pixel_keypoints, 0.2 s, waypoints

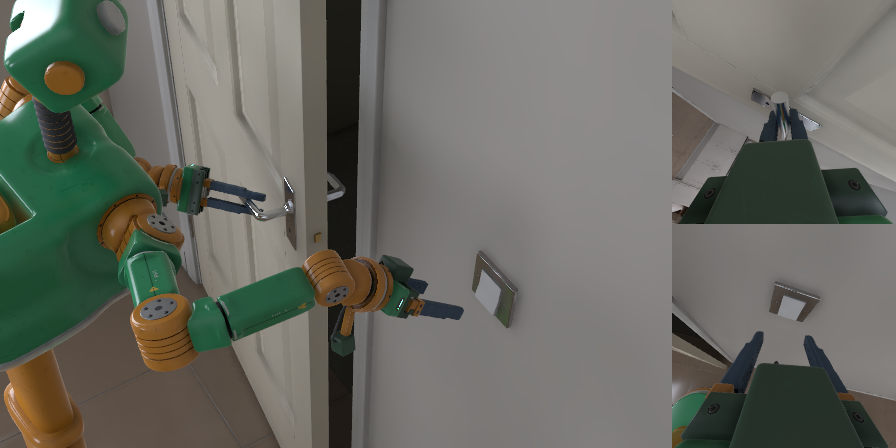R 137 103 1526, 64 16 75, 63 45 -64, 60. L -139 -35 1966, 97 23 -13, 19 -95 -25, 16. Camera 2432, 0 -67 -74

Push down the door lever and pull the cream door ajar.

R546595500 L339440492404465495402481495
